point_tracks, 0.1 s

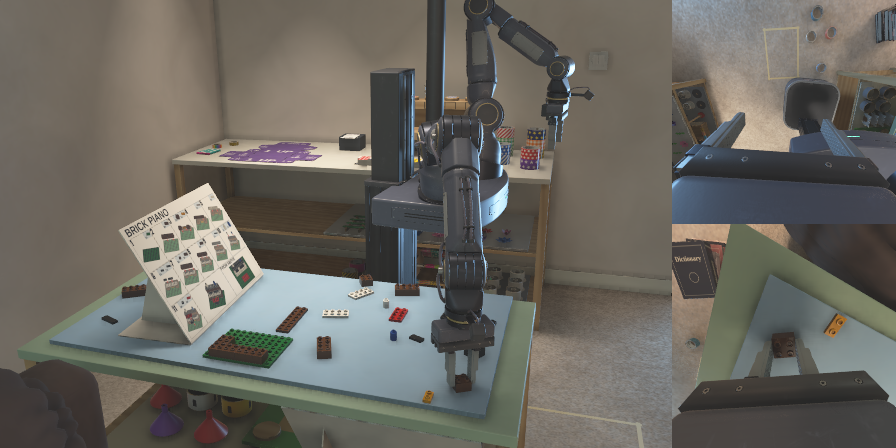R 244 299 1271, 3 95 31, -98 9 -18, 30. L 678 -255 2019, 3 95 31, -46 29 -84, 110. Base. Camera 719, -3 -95 -31
0: (462.0, 320.9, 1.233)
1: (472.3, 374.8, 1.275)
2: (447.8, 378.2, 1.266)
10: (557.0, 101.5, 1.982)
11: (550.2, 144.5, 1.965)
12: (557.5, 136.8, 2.074)
base: (0.000, 0.000, 0.000)

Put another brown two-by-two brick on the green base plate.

0: (461.2, 318.1, 1.232)
1: (468.9, 372.4, 1.273)
2: (449.7, 375.0, 1.266)
10: (557.0, 101.5, 1.982)
11: (550.3, 144.5, 1.965)
12: (557.6, 136.8, 2.074)
